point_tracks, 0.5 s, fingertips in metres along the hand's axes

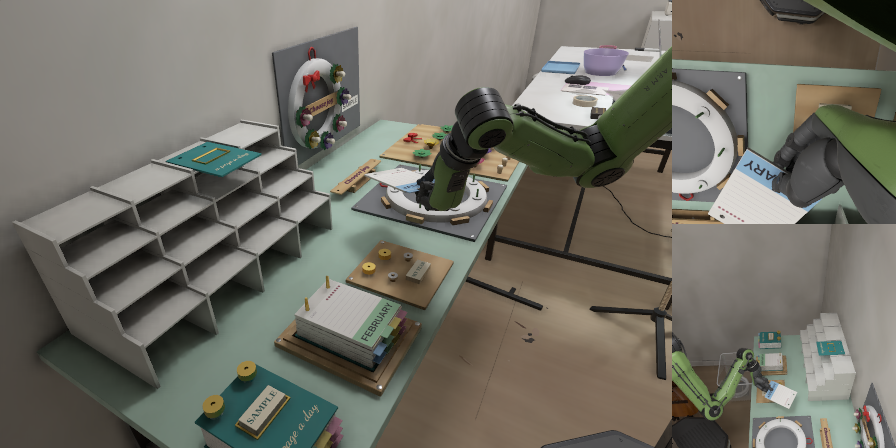R 165 -72 818, -40 -10 91, 17 97 17, 0, tips 15 41 123, 24 53 125, 6 52 125, -10 42 56. Base. Camera 518, -5 -85 -53
0: (464.0, 186.4, 0.709)
1: (420.9, 180.2, 0.817)
2: (422.3, 190.5, 0.820)
3 thumb: (0.015, 0.041, 0.123)
4 index: (0.024, 0.053, 0.125)
5 middle: (0.006, 0.052, 0.125)
6 ring: (-0.010, 0.042, 0.056)
base: (0.000, 0.000, 0.000)

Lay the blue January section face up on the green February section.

0: (463.4, 187.2, 0.708)
1: (420.3, 180.7, 0.816)
2: (421.7, 191.1, 0.819)
3 thumb: (0.025, 0.091, 0.083)
4 index: (0.016, 0.023, 0.106)
5 middle: (0.003, 0.024, 0.105)
base: (0.000, 0.000, 0.214)
